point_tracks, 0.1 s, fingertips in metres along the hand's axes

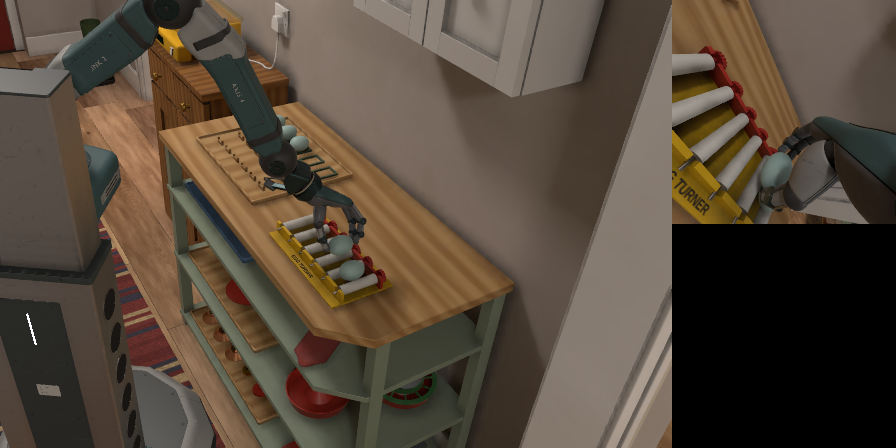R 9 37 1468, 16 96 25, 86 -26 45, 51, tips 15 13 124, 22 79 125, 4 79 125. Base. Camera 976, 6 -81 -59
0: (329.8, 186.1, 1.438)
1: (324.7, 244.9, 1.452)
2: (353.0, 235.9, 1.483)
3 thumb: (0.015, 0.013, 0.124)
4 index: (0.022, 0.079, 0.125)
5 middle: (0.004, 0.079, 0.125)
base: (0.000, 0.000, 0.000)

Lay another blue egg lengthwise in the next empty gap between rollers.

0: (329.5, 189.8, 1.444)
1: (327.4, 247.4, 1.462)
2: (349.7, 240.2, 1.487)
3 thumb: (0.017, 0.021, 0.124)
4 index: (0.021, 0.072, 0.124)
5 middle: (0.004, 0.077, 0.124)
